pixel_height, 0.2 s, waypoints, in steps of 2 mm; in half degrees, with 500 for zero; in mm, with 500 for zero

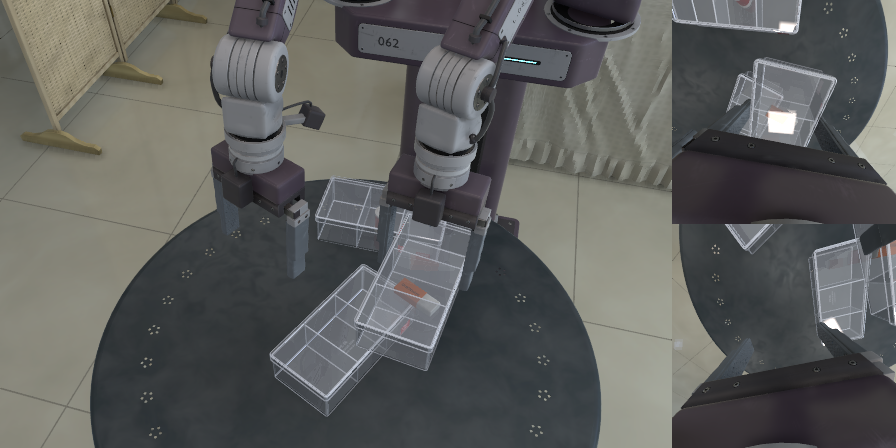R -103 653 581, -4 100 -6, 77 -1 -64, 110. L 111 663 552, -5 99 -13, 91 -1 -41, 100. Camera 1511, -1 73 69, 100 1 0

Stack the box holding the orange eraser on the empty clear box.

R229223432501500500500 L387272424499516502496
